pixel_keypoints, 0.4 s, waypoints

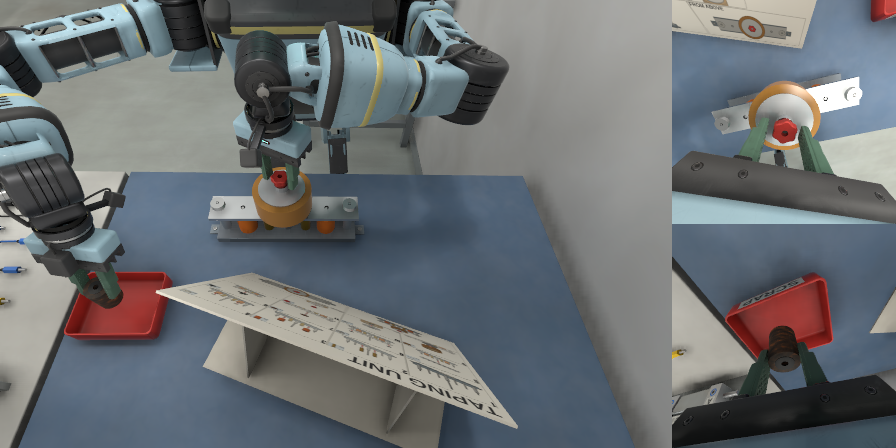R -404 110 574, -8 78 62, 99 13 -3, 38. L -101 -85 606, -3 54 84, -90 -38 20, 42. Base. Camera 652, 4 -54 -84

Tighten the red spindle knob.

R250534565264604556288610557 L451320458427388476489425454 B500500500
